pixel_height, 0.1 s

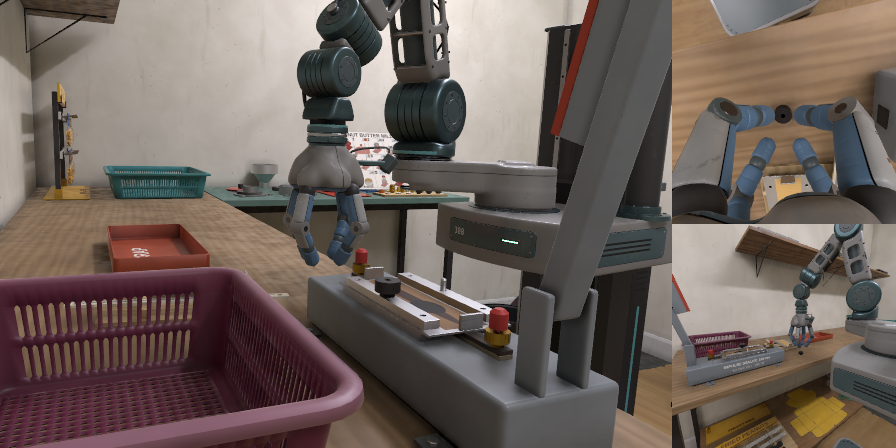R -13 168 824, 0 100 0, -55 0 -84, 37, tips 0 -28 158, 28 0 157, 0 28 157, -28 0 158. Camera 230, 1 15 99, 100 -3 0

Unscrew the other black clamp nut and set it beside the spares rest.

R326224105500542500501t500500500i500500500m500500500r500500500
